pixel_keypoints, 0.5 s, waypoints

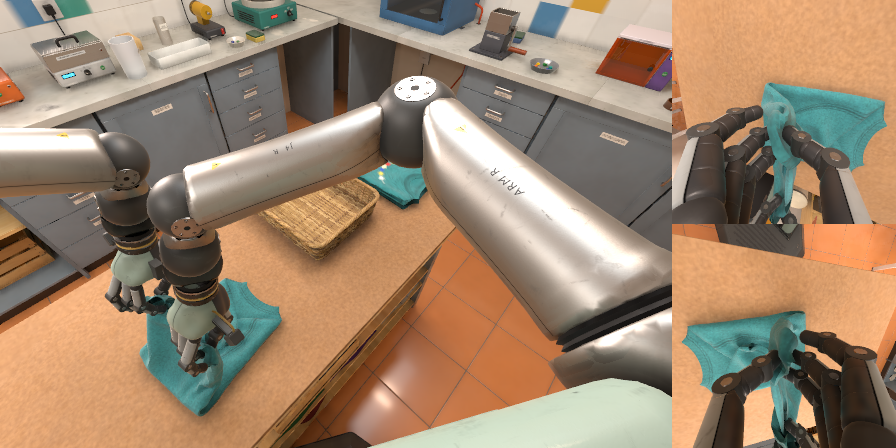R -230 217 552, -16 80 59, -54 43 -72, 3, tips 0 -11 144, 23 26 145, 0 10 148, -23 1 147. L -357 151 609, -16 80 58, 55 -42 73, 2, tips 0 6 144, 23 -32 146, 0 -13 150, -23 1 146. Base. Camera 721, 0 -65 -76

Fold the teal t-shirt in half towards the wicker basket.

R394597604398657581390666589t500514493i500501500m500486494r500491496 L337535593347598573340604580t500485492i500500500m500519493r500506497 B500500500
